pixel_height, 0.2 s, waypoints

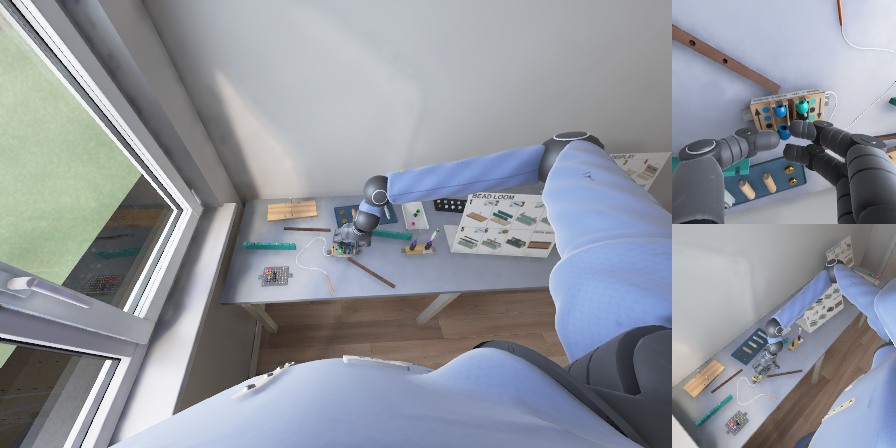R 52 783 505, -16 95 28, -97 -20 11, 7, tips 0 -17 158, 15 15 161, -15 10 158. Camera 845, 0 79 61, 100 0 0

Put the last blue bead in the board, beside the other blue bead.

R348243048500500500493t500504497i500493496m500501500
